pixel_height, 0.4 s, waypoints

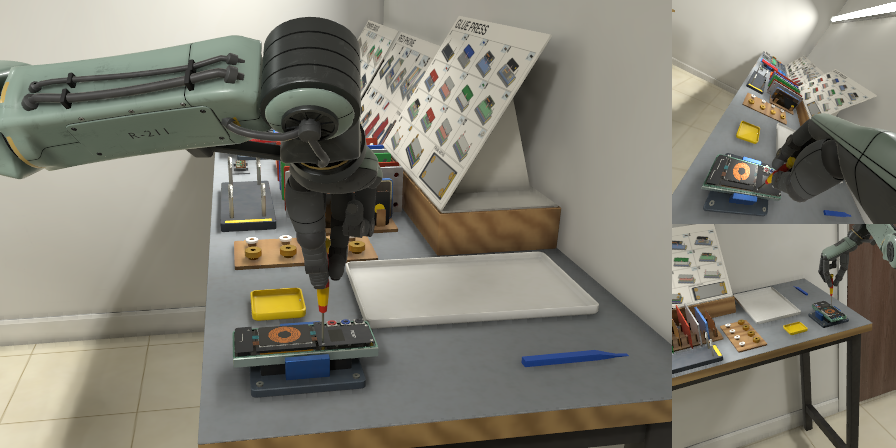R -13 289 648, 0 99 12, 19 -12 97, 0, tips 21 45 148, 31 66 150, 8 63 149, -14 50 69. Base. Camera 425, 0 35 94, 100 0 0

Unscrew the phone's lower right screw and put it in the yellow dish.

R325267134500440500499t501505499i498494498m500500500r500500500 B500500500
